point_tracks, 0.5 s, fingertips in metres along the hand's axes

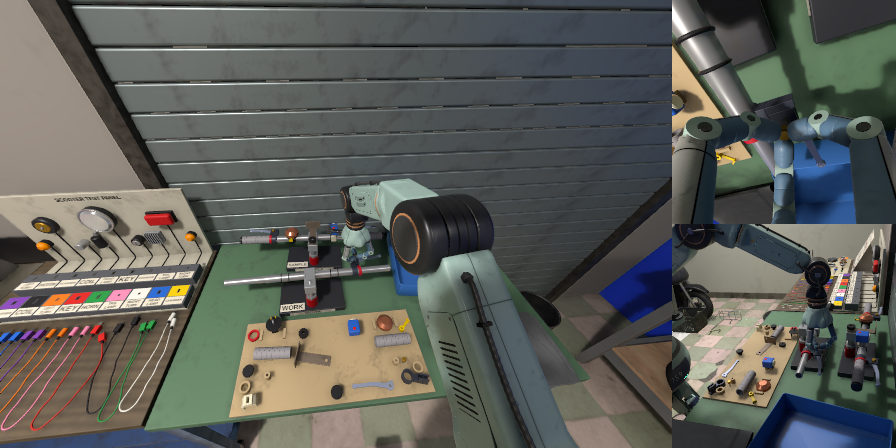R 70 119 794, 6 77 63, 69 -49 54, 7, tips 0 -12 132, 11 6 132, -9 5 132. Base. Camera 740, 0 -77 -64
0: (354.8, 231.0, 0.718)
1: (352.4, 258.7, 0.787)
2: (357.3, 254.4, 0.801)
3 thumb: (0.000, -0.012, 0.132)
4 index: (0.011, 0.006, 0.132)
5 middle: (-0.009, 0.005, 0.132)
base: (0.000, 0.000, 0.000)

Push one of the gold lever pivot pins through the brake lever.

0: (356.4, 232.3, 0.721)
1: (353.6, 259.1, 0.791)
2: (357.1, 255.9, 0.802)
3 thumb: (0.000, 0.000, 0.123)
4 index: (-0.004, -0.004, 0.118)
5 middle: (0.006, -0.004, 0.119)
